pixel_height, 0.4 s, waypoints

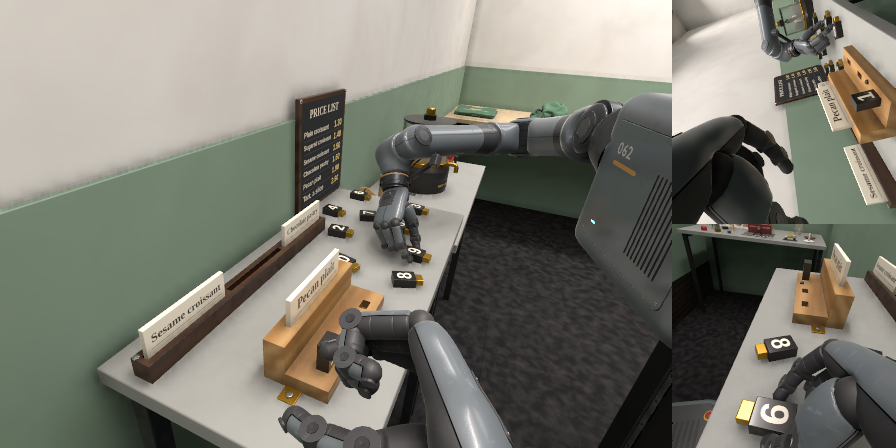R 177 398 688, 43 87 -23, -59 8 -80, 18, tips 17 23 123, 26 70 125, 6 44 75, -13 40 67. L 0 223 195, -86 31 39, -32 26 -91, 27, tips 17 -16 124, 26 -77 125, 6 -44 75, -13 -41 66. Camera 412, 2 45 89, 100 -5 0

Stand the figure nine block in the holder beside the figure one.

R409251012500500500482t500505499i500493499m500500501r500500500 L318378189500500500501t499501500i500500500m500500500r500500500
